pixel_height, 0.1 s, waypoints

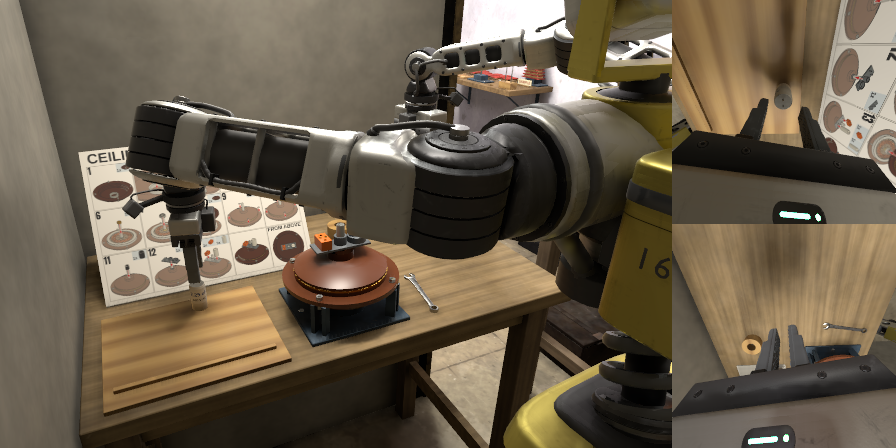R 173 344 1039, 0 100 1, 56 1 -83, 14. L -258 452 779, 0 100 0, -17 0 99, 43. Base. Camera 542, 0 42 91, 100 1 0

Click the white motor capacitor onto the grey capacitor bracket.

R416163199500501500500 L196285055500499500500 B500500500
